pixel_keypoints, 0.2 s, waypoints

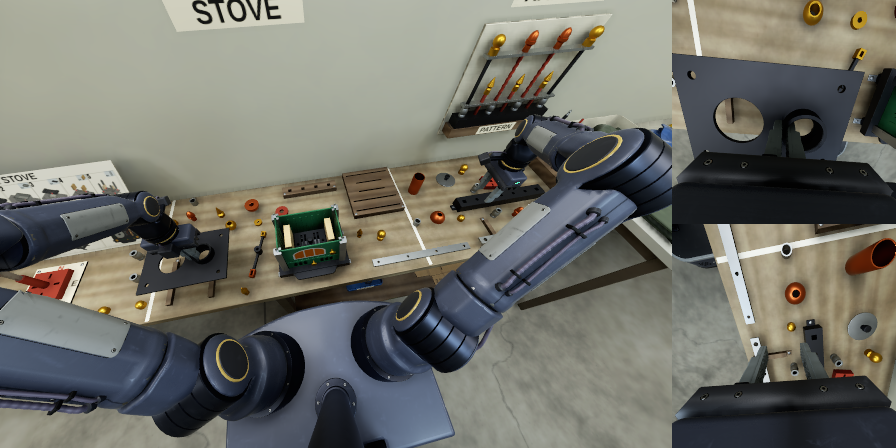R 486 -102 729, 0 53 85, -12 -84 53, 46. L -411 89 644, 1 53 85, 98 -17 10, 5. Base. Camera 755, 0 -53 -85

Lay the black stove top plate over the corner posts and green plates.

R671410501652463501643440501 L355484439383520449376522450 B500500500
